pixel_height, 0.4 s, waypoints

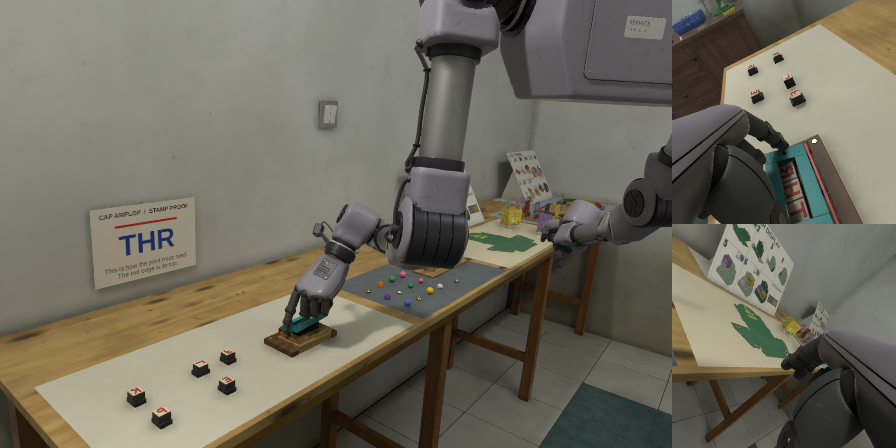R 657 388 1376, 17 91 38, 3 -39 92, 96, tips 15 -12 123, 26 105 124, 5 106 125, -16 106 122, -40 102 103. L -40 427 920, -11 98 17, 56 -8 83, 60, tips 15 4 124, 25 -97 126, 5 -45 63, -12 -43 56, -28 -40 51. Base. Camera 478, 1 24 97, 100 -5 0

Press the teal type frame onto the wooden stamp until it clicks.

R552250090 L307318048495500508485t501484502i499516502m500501501r500501500l500500500 B500500500
